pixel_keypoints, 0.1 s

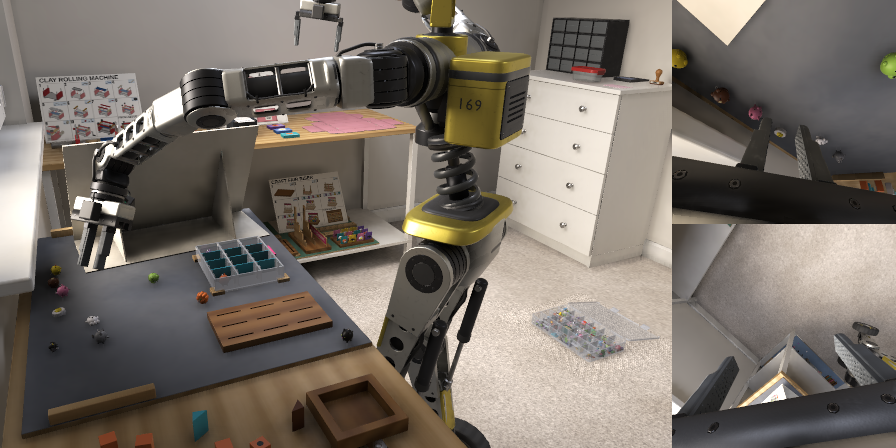R -58 -535 1681, -13 89 45, 98 18 -7, 110. L -475 73 1097, -19 97 -11, 92 14 -35, 28. Base. Camera 551, 1 -93 -37

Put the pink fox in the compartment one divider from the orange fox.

R484167500 L263475498245566494233555504 B500500500
